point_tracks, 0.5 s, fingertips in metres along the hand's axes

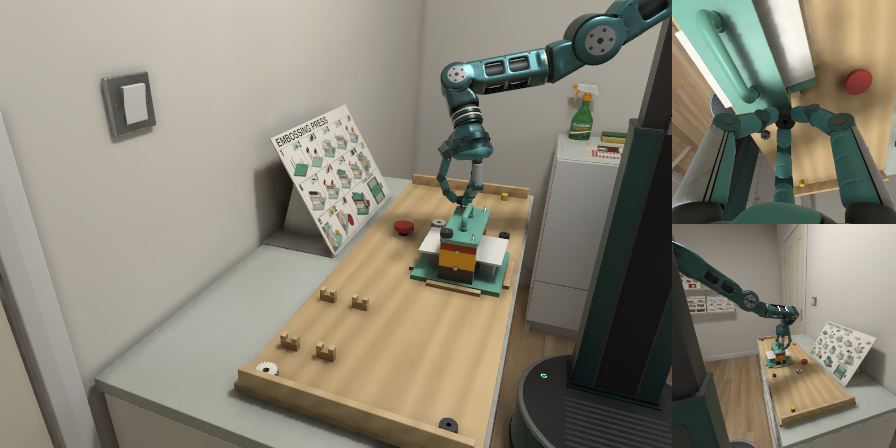R 275 -59 1036, 1 91 42, -27 -40 88, 17, tips 0 -16 152, 16 9 152, -15 9 152. Base. Camera 528, -1 -91 -42
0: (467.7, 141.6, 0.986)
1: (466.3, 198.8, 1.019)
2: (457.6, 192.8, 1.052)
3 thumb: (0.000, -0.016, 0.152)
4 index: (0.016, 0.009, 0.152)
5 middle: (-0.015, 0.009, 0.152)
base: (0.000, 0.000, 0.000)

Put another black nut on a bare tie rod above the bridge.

0: (467.0, 146.1, 0.990)
1: (463.9, 201.6, 1.030)
2: (458.7, 198.0, 1.050)
3 thumb: (0.001, -0.006, 0.147)
4 index: (0.003, 0.000, 0.145)
5 middle: (-0.002, 0.004, 0.146)
